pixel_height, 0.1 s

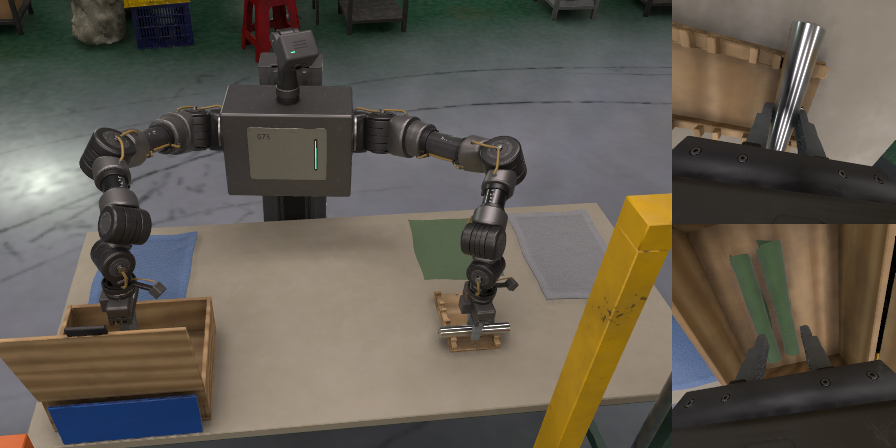R -443 1103 970, 1 100 -7, 11 -7 -99, 42. L 363 1221 1092, 1 100 0, 11 0 -99, 29. Base. Camera 1259, 1 63 78, 100 -1 0

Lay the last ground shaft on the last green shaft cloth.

R130330156 L472328039500500500471 B500500500
